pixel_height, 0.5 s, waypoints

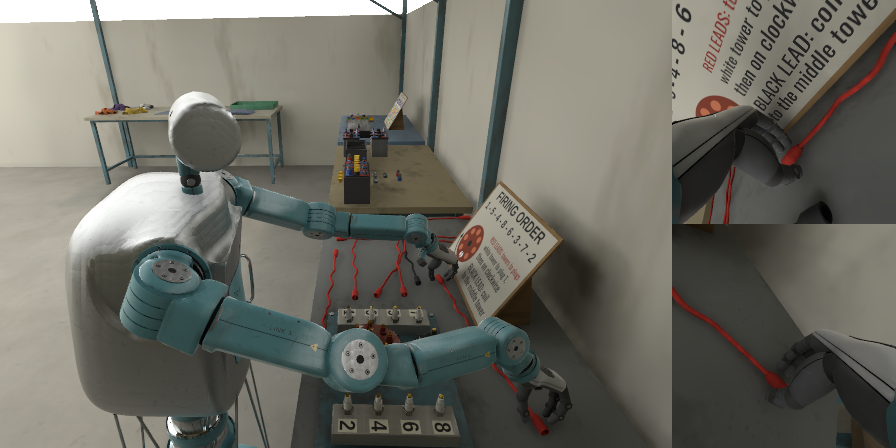R 388 680 575, 1 99 -10, 99 0 14, 32, tips 15 23 125, 21 70 125, 4 71 126. L 319 682 1098, -4 96 27, -99 0 -14, 32, tips 15 -23 124, 21 -70 126, 4 -70 125. Base. Camera 699, -1 41 91, 100 2 0

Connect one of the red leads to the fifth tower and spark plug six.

R535418007500500500500t500500500i500501501m500500500 L439279005500500500500t500500500i500500500m500499500 B500500500
